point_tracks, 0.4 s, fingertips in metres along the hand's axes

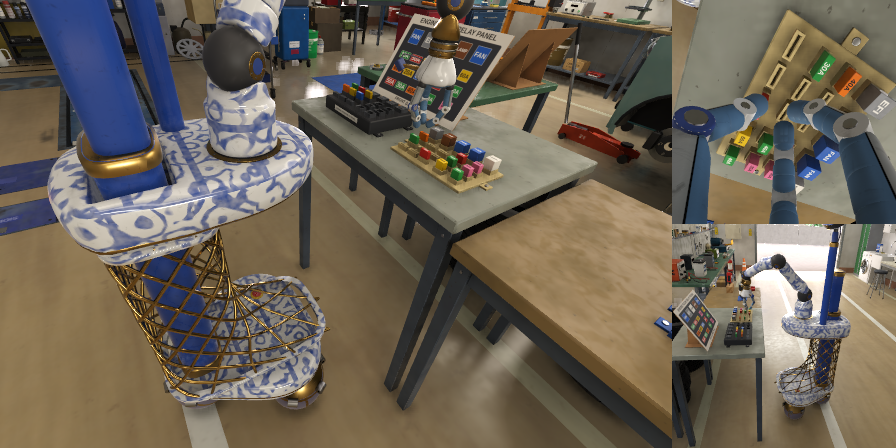R 224 -261 815, -7 77 64, 85 -29 45, 16, tips 0 -23 147, 10 6 147, -11 6 147. Base. Camera 1254, 7 -77 -63
0: (436.6, 68.3, 0.739)
1: (418.5, 120.4, 0.807)
2: (428.7, 118.3, 0.823)
3 thumb: (0.000, -0.023, 0.147)
4 index: (0.010, 0.006, 0.147)
5 middle: (-0.011, 0.006, 0.147)
base: (0.000, 0.000, 0.000)

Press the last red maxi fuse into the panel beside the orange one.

0: (442.0, 92.0, 0.741)
1: (423.7, 142.1, 0.808)
2: (433.8, 139.6, 0.824)
